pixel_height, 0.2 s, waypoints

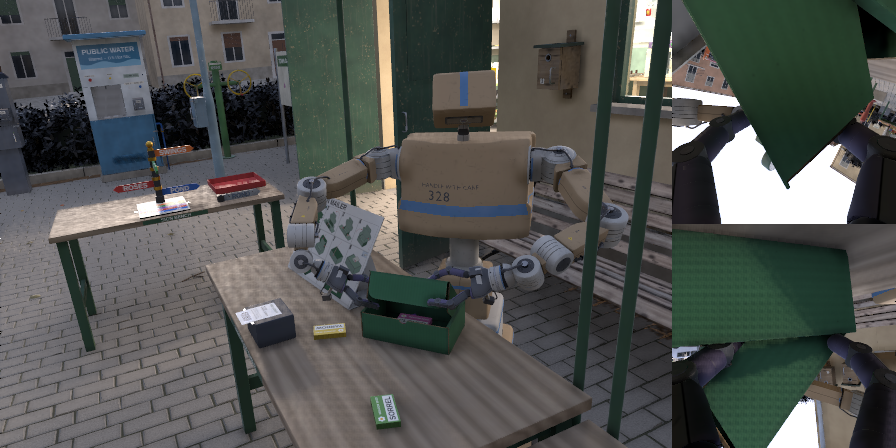R 61 675 1296, 86 49 -11, 19 -12 97, 72, tips 0 -42 146, 0 46 146. L 203 607 1180, -92 27 30, -17 41 -90, 57, tips 0 39 146, 0 -35 147. Base. Camera 800, -3 33 94, 100 8 0

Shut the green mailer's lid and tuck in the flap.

R375298116498500502485t500501500i500495501 L433288191513498495456t500477494i500529491 B500500500
